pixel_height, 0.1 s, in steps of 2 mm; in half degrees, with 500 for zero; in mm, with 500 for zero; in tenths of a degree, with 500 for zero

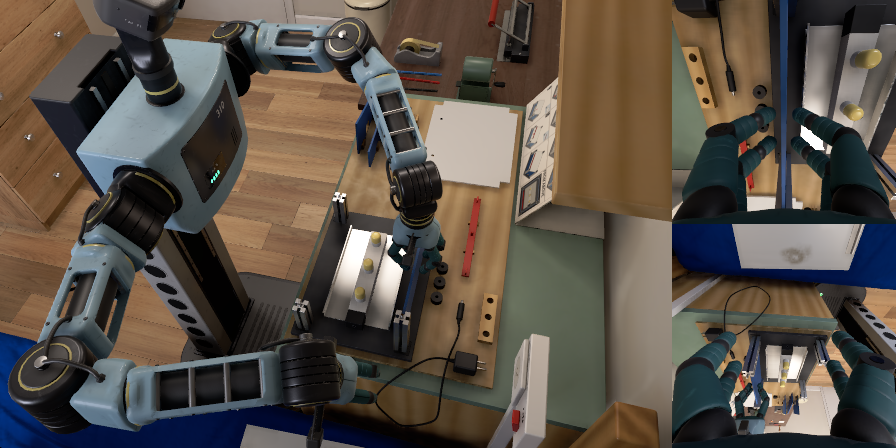R -69 786 297, 6 95 32, -98 0 18, 100, tips 18 -58 131, 19 58 131, -19 58 131, -19 -58 131. L 82 867 565, 3 100 -1, -96 3 29, 16, tips 18 16 131, 19 -16 131, -19 -16 131, -19 16 131. Base. Camera 1793, -7 79 61, 100 9 0

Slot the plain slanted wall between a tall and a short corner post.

R335379503500500500499t500500500i500500500m500500500r500500500 L416256467500500500501t500501500i500499500m500499500r500500500 B500500500
